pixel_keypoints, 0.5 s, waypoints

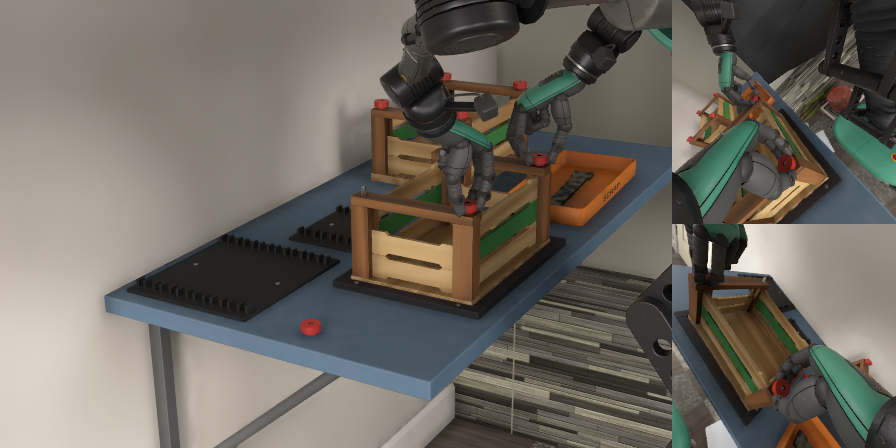R 315 -106 1731, 4 94 34, -99 -2 17, 18, tips 15 30 124, 24 62 125, 6 64 125, -11 43 56, -22 42 50. L 180 -28 1536, 2 93 36, -66 28 -69, 19, tips 16 -30 123, 24 -64 124, 6 -64 124, -10 -42 56, -22 -41 51. Base. Camera 667, -3 -94 -35

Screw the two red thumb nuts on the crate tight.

R702283500704399496697393505t504523492i498491497m500490496r500500500l500500500 L632341501621466512638468490t501480493i499509497m500509496r500500500l501501501 B500500500
